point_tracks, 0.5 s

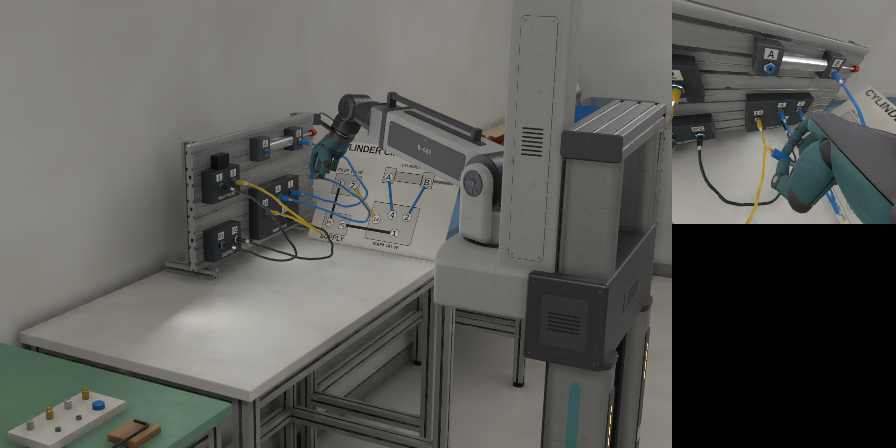R -54 -110 2552, -26 96 5, -33 -14 93, 0, tips 18 37 104, 20 58 105, 7 32 69, -8 29 64, -17 31 56. Base. Camera 809, 0 -96 -27
0: (326.3, 134.6, 2.546)
1: (315.3, 180.3, 2.543)
2: (312.9, 179.5, 2.561)
3: (0.018, 0.037, 0.104)
4: (0.020, 0.058, 0.105)
5: (0.007, 0.032, 0.069)
6: (-0.008, 0.029, 0.064)
7: (-0.017, 0.031, 0.056)
base: (0.000, 0.000, 0.000)

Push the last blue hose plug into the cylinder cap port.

0: (322.0, 128.0, 2.550)
1: (310.2, 173.5, 2.552)
2: (309.3, 172.9, 2.571)
3: (0.019, 0.046, 0.097)
4: (0.021, 0.048, 0.099)
5: (0.007, 0.032, 0.070)
6: (-0.008, 0.029, 0.063)
7: (-0.017, 0.032, 0.057)
